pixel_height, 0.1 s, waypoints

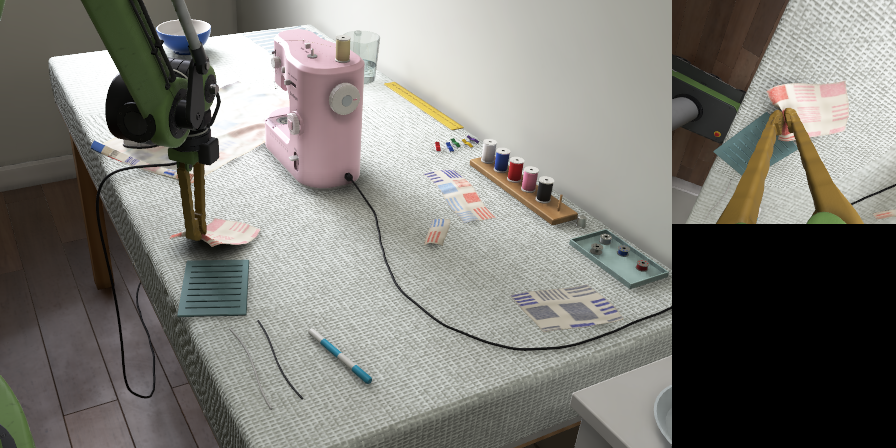R -219 703 1126, 0 100 0, 37 0 93, 1. Camera 753, 1 52 85, 100 -2 0

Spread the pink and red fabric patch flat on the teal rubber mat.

R194219067500491500499
